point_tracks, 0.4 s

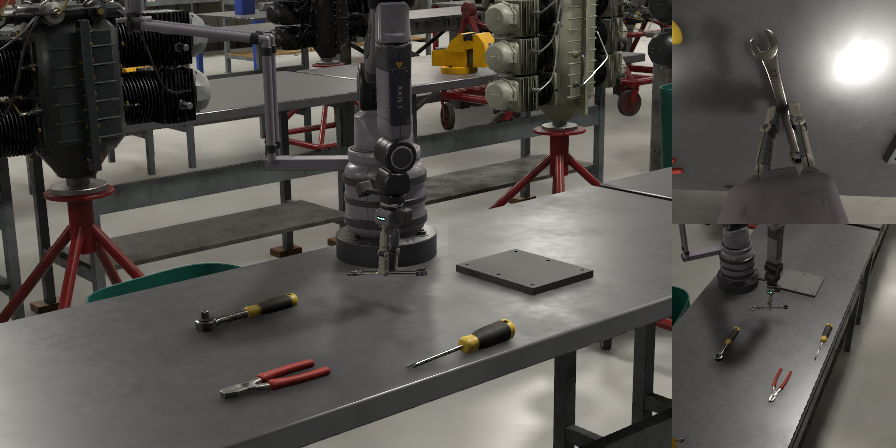R 92 71 1966, -5 96 28, 64 -18 74, 13. Camera 1502, -3 -97 -25
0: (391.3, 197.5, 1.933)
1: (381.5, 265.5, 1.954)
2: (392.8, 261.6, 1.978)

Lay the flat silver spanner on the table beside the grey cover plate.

0: (393.6, 197.3, 1.933)
1: (388.3, 264.0, 1.963)
2: (397.8, 261.9, 1.974)
